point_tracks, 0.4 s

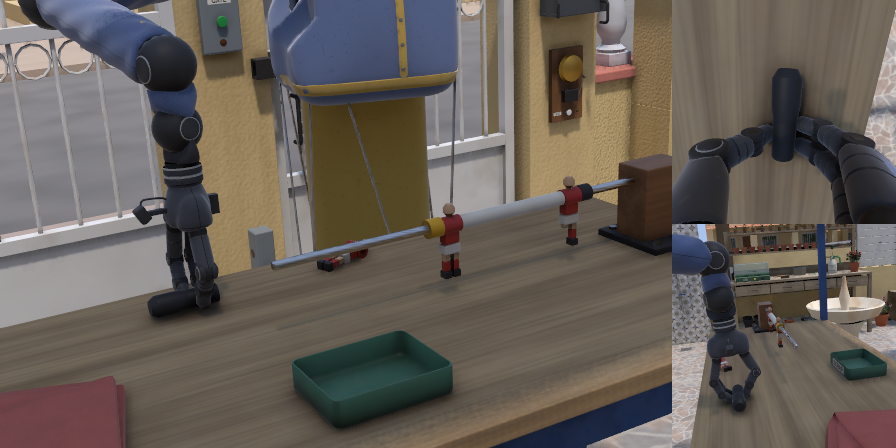R -218 108 1482, 8 97 24, -45 -18 88, 24, tips 0 -24 176, 15 23 178, -15 23 178. Camera 1378, -7 -95 -31
0: (187.9, 217.8, 1.452)
1: (201.7, 294.5, 1.462)
2: (192.8, 287.6, 1.501)
3: (0.000, -0.024, 0.176)
4: (0.015, 0.023, 0.178)
5: (-0.015, 0.023, 0.178)

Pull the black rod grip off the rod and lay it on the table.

0: (188.8, 218.7, 1.453)
1: (200.8, 294.2, 1.470)
2: (194.9, 289.5, 1.496)
3: (0.000, -0.006, 0.169)
4: (0.015, 0.007, 0.173)
5: (-0.015, 0.008, 0.173)
